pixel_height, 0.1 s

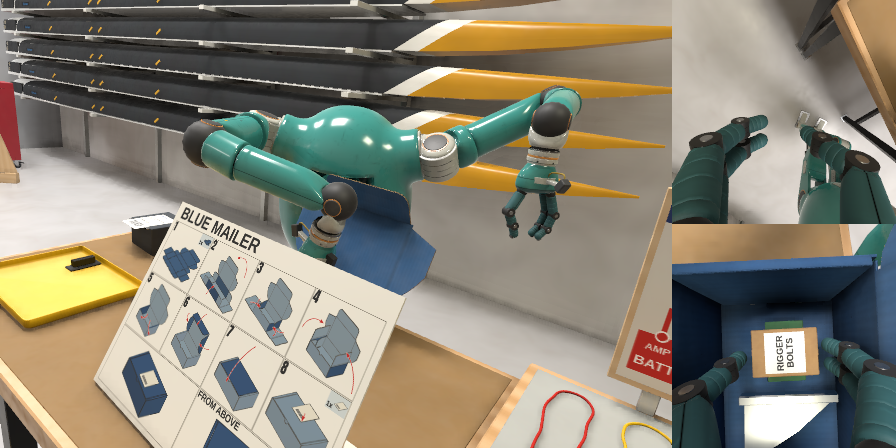R -33 423 853, -24 94 23, 68 -1 74, 84, tips 0 -50 146, 12 48 147, -12 52 146. L 436 257 916, 1 100 1, -97 1 -22, 35, tips 0 27 146, 12 -26 146, -12 -26 147. Base. Camera 465, 3 29 96, 99 -10 0

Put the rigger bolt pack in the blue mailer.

R300282069t500500500i500500500m500499500 L524230209500500500501t500500500i500500500m500500500 B500500500
